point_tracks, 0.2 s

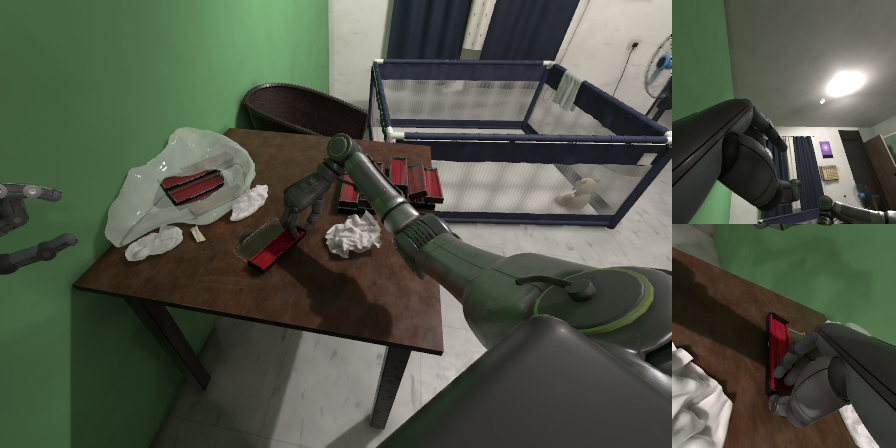R -99 11 885, -18 71 68, -81 28 -51, 23, tips 18 36 148, 28 77 149, 7 76 150, -11 48 79, -25 47 71. L -372 -7 412, 82 -22 53, 3 94 34, 27, tips 18 -24 148, 18 -86 149, 7 -52 88, -12 -48 79, -25 -46 71. Camera 1382, 0 -74 -67
0: (305.0, 194.2, 0.804)
1: (306.5, 224.9, 0.896)
2: (293.3, 229.2, 0.874)
3: (0.018, 0.036, 0.148)
4: (0.028, 0.077, 0.149)
5: (0.007, 0.076, 0.150)
6: (-0.011, 0.048, 0.079)
7: (-0.025, 0.047, 0.071)
10: (-88.0, 240.1, 0.348)
11: (58.0, 234.2, 0.420)
12: (46.0, 200.5, 0.404)
13: (0.018, -0.024, 0.148)
14: (0.018, -0.086, 0.149)
15: (0.007, -0.052, 0.088)
16: (-0.012, -0.048, 0.079)
17: (-0.025, -0.046, 0.071)

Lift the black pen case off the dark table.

0: (305.0, 194.3, 0.807)
1: (306.5, 225.3, 0.899)
2: (292.9, 229.7, 0.875)
4: (0.028, 0.080, 0.150)
6: (-0.011, 0.048, 0.078)
7: (-0.025, 0.047, 0.072)
10: (-87.9, 240.1, 0.348)
11: (58.0, 234.2, 0.420)
12: (46.0, 200.5, 0.404)
